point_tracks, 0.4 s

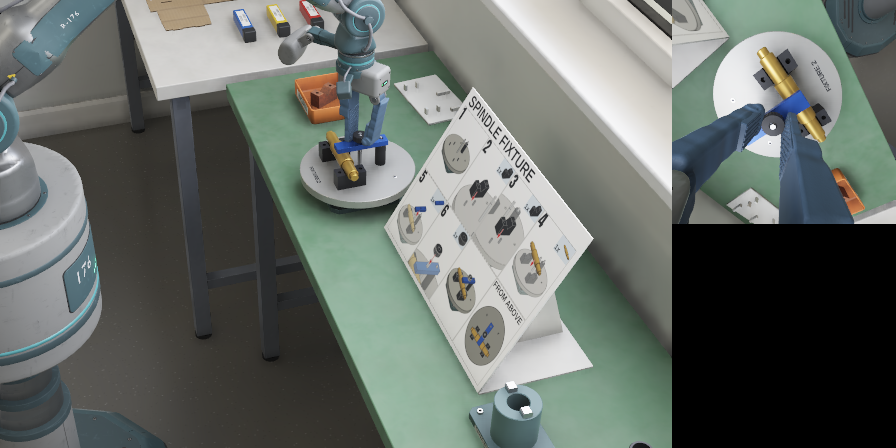R 33 -164 2028, -1 79 61, -83 -35 44, 25. Base. Camera 1235, 0 -79 -62
0: (354.6, 74.6, 1.955)
1: (363.4, 136.4, 2.018)
2: (342.9, 128.7, 2.037)
base: (0.000, 0.000, 0.000)

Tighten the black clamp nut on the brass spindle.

0: (360.2, 73.6, 1.958)
1: (359.3, 134.2, 2.024)
2: (358.8, 128.1, 2.040)
